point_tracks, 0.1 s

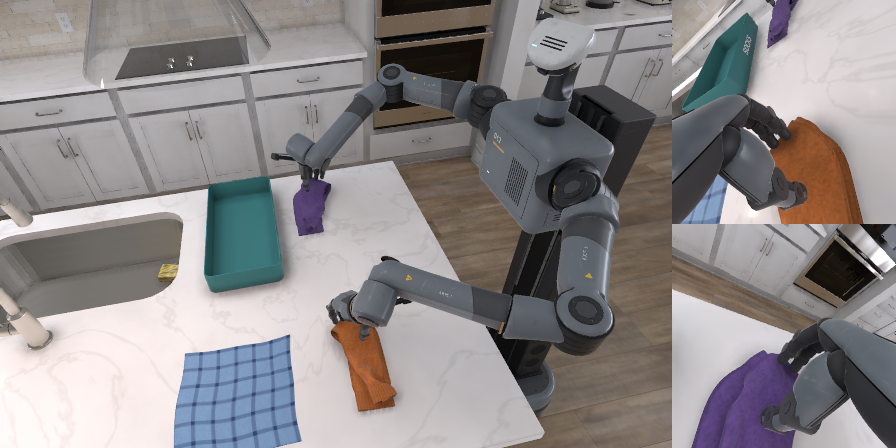R -89 -148 1461, 4 76 65, 23 -64 73, 55, tips 17 11 124, 27 82 125, 6 82 124, -16 82 121. L 44 241 1014, 5 76 65, 51 54 -67, 54, tips 17 -11 124, 27 -82 125, 6 -83 124, -16 -82 121. Base. Camera 899, -5 -75 -66
0: (306.1, 149.9, 1.382)
1: (306.2, 186.4, 1.433)
2: (312.1, 174.0, 1.488)
3: (0.017, 0.011, 0.124)
4: (0.027, 0.082, 0.125)
5: (0.006, 0.082, 0.124)
6: (-0.016, 0.082, 0.121)
10: (352.3, 290.6, 0.936)
11: (362.1, 334.6, 0.989)
12: (345.3, 312.9, 1.039)
13: (0.017, -0.011, 0.124)
14: (0.027, -0.082, 0.125)
15: (0.006, -0.083, 0.124)
16: (-0.016, -0.082, 0.121)
base: (0.000, 0.000, 0.000)

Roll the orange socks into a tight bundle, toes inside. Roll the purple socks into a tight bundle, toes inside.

0: (306.6, 155.8, 1.398)
1: (306.7, 191.7, 1.449)
2: (312.4, 179.4, 1.504)
4: (0.026, 0.082, 0.125)
5: (0.006, 0.083, 0.124)
10: (352.4, 296.8, 0.950)
11: (362.0, 339.9, 1.002)
12: (345.5, 318.1, 1.053)
16: (-0.015, -0.082, 0.121)
